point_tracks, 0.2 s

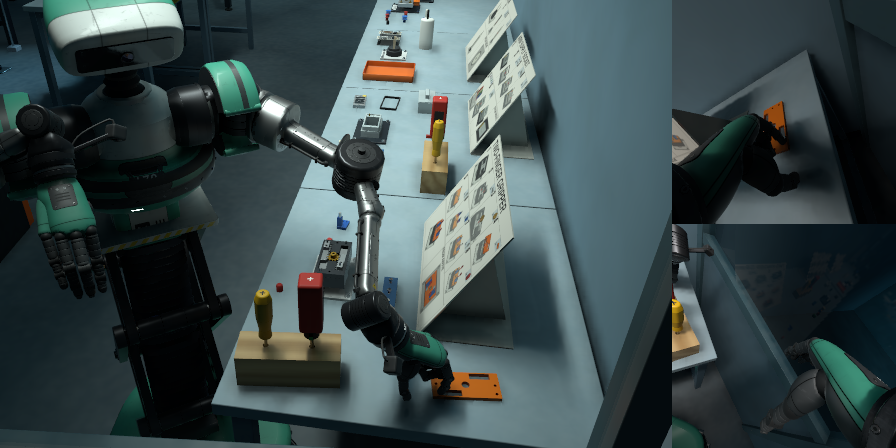R -378 63 959, -1 83 56, 45 50 -74, 96, tips 15 -12 123, 21 106 124, 4 106 125, -13 107 122, -28 104 102. L 158 299 1109, 2 84 55, -98 12 -14, 30, tips 15 -16 124, 15 -79 125, 6 -43 74, -10 -40 66, -22 -39 59. Base. Camera 883, 0 -83 -55
0: (72.4, 197.2, 0.892)
1: (84.2, 243.9, 1.002)
2: (96.5, 285.0, 0.916)
3: (0.015, -0.012, 0.123)
4: (0.021, 0.106, 0.124)
5: (0.004, 0.106, 0.125)
6: (-0.013, 0.107, 0.122)
7: (-0.028, 0.104, 0.102)
10: (427.3, 341.1, 1.043)
11: (409.8, 392.7, 1.105)
12: (436.7, 388.3, 1.112)
13: (0.015, -0.016, 0.124)
14: (0.015, -0.079, 0.125)
15: (0.006, -0.043, 0.074)
16: (-0.010, -0.040, 0.066)
17: (-0.022, -0.039, 0.059)
base: (0.000, 0.000, 0.000)

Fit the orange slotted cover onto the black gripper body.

0: (72.4, 197.4, 0.892)
1: (84.2, 244.1, 1.001)
2: (96.5, 285.3, 0.916)
10: (427.6, 341.9, 1.044)
11: (410.3, 393.2, 1.106)
12: (436.0, 389.1, 1.113)
14: (0.015, -0.075, 0.125)
16: (-0.010, -0.040, 0.065)
